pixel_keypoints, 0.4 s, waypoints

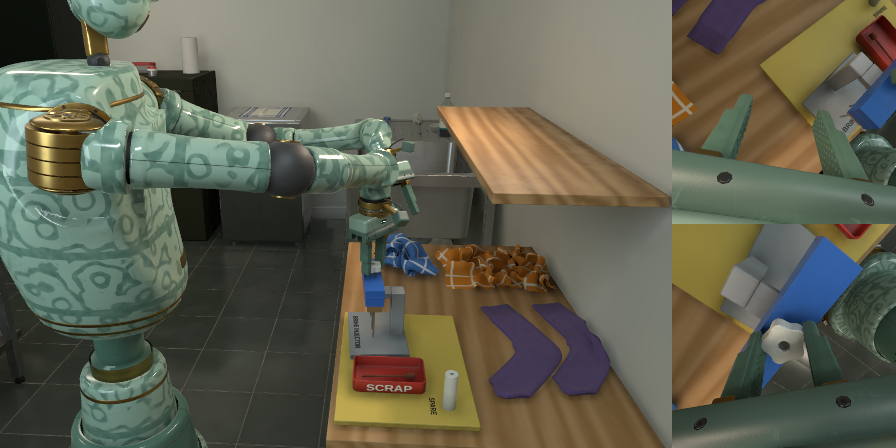R 79 89 1208, 0 94 35, -68 26 -69, 34. L 163 -29 1356, 35 92 -19, -82 20 -53, 56. Base. Camera 696, 0 -94 -35

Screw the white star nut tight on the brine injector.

R537482501541561485531560517 L548414500 B500500500
